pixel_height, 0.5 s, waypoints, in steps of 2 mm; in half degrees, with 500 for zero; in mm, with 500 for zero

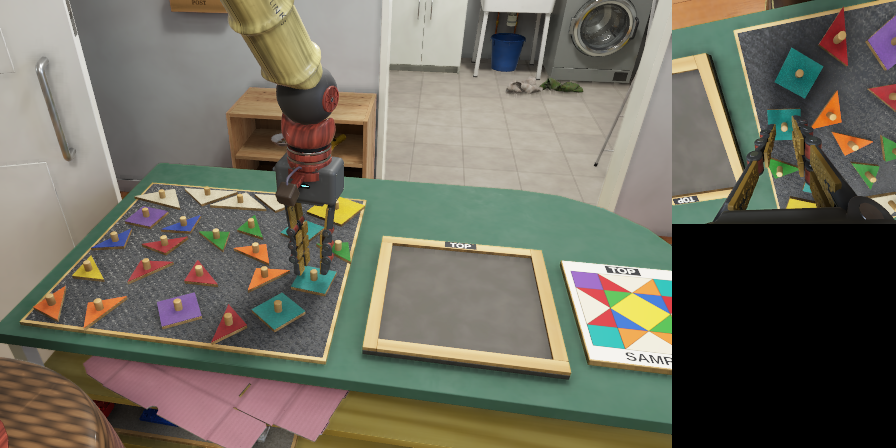R -42 524 695, 0 100 -1, -95 0 30, 26. Camera 1430, -1 55 84, 100 1 0

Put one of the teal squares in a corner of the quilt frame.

R312267444501500500500
